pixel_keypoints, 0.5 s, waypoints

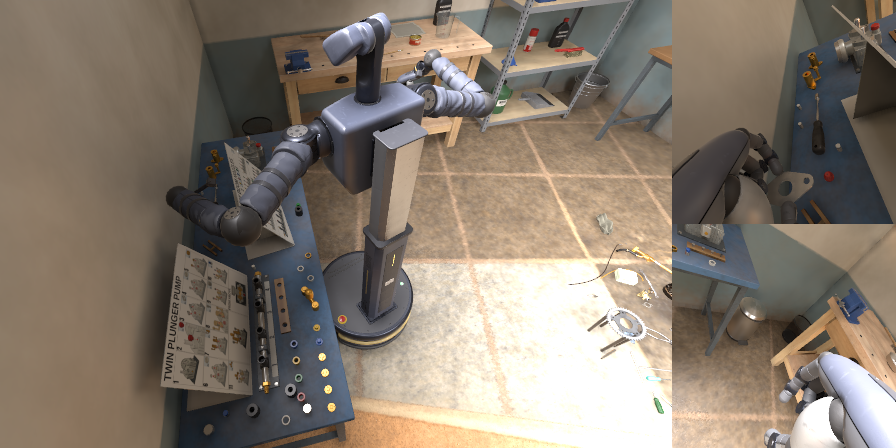R 321 -608 1543, 4 63 77, -86 -37 35, 18, tips 15 24 124, 15 70 125, 6 43 74, -10 41 66, -21 39 59. L -486 -40 1156, 12 55 82, 61 61 -50, 18, tips 17 -24 107, 17 -69 108, 6 -45 62, -10 -42 56, -22 -42 51. Base. Camera 1860, -4 -63 -77

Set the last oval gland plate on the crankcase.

R568273500570313499561309502t500500500i500499500m500500500r500500500l501500500 L355391525371432520373425515t500496498i501506498m500500500r500500500l500500500
